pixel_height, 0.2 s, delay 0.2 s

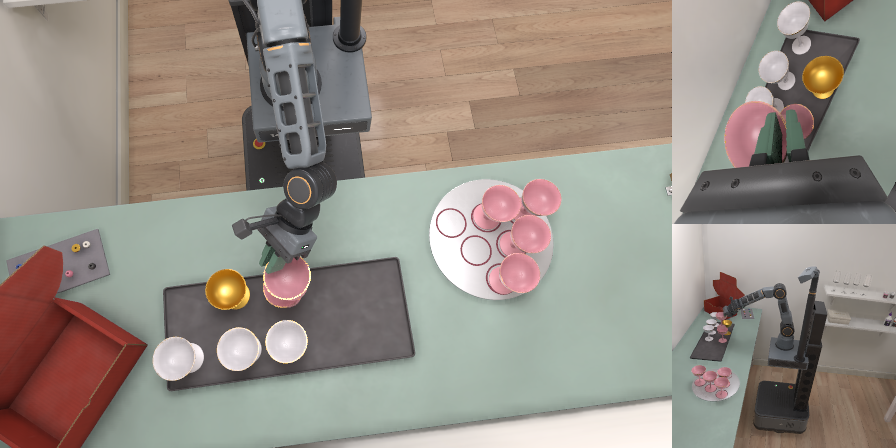R -117 901 169, -41 71 -58, -64 22 73, 10. Base. Camera 1165, 0 96 26, 100 0 0

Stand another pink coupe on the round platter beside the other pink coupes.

R323255242500479500490 B500500500
